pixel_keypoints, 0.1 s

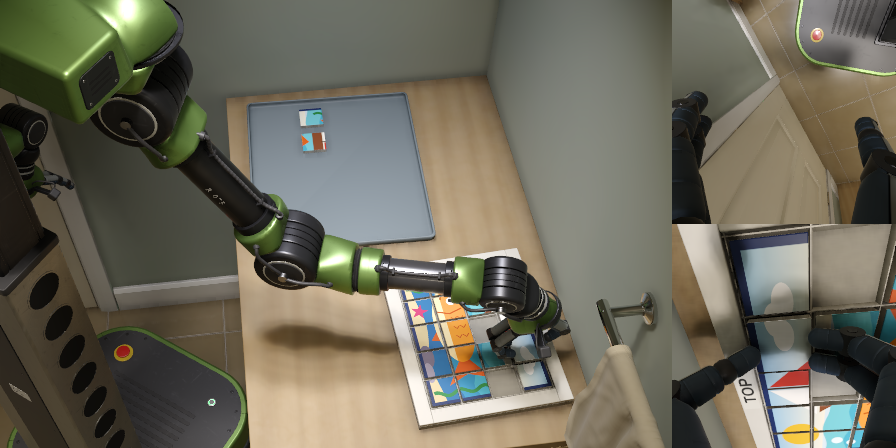R 335 221 1630, 0 61 79, -98 15 -11, 38, tips 0 -28 129, 12 27 131, -12 27 131. L -609 -28 1908, 10 45 89, -45 82 -36, 126, tips 0 75 145, 12 -74 147, -12 -74 147. Base. Camera 2253, 0 -61 -79

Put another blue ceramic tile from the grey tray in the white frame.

R696631501701679501668688501t500499500i500501500m500501500 L187437500190521500230437500 B500500500
